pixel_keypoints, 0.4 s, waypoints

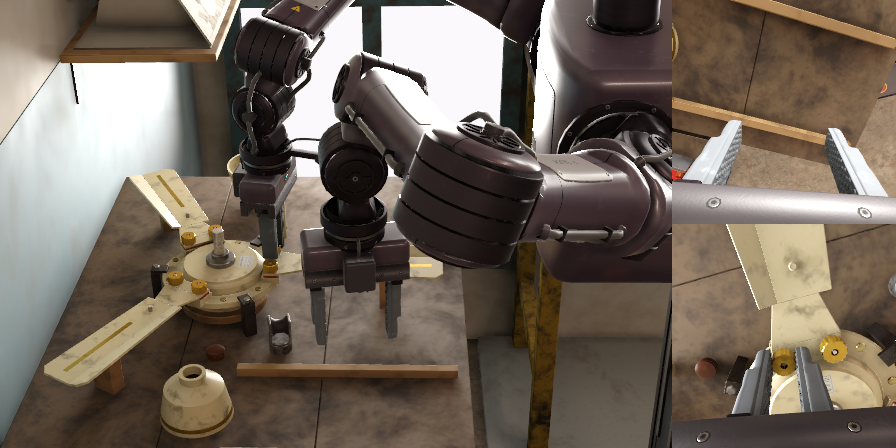R -85 28 1511, 3 86 50, -23 50 -84, 19. L 22 115 1225, 3 86 51, 99 -9 9, 67. Base. Camera 861, -3 -86 -50

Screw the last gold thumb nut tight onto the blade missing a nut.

R431412500442513504431544496 L517515500558648500480659500 B500500500
